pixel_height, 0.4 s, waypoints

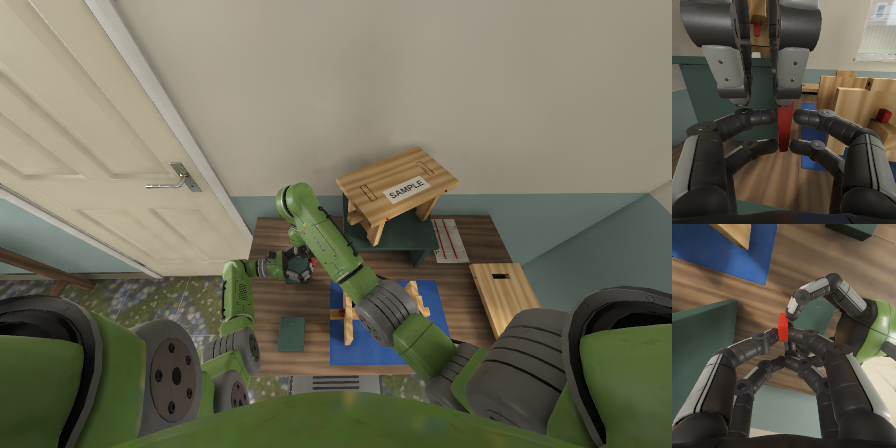R -86 659 338, 2 100 1, -95 3 -32, 3, tips 19 -10 145, 18 9 146, -18 5 145, -18 -4 145. L -76 702 318, 99 0 16, 16 0 -99, 16, tips 19 16 130, 18 -15 130, -18 -14 130, -18 14 130. Base. Camera 829, 0 83 55, 100 0 0

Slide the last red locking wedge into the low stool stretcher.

R318251191498512507497t500531480i500457467m500459466r500541466 L309259129500499500539t500519506i500479507m500477506r500521506 B500500500
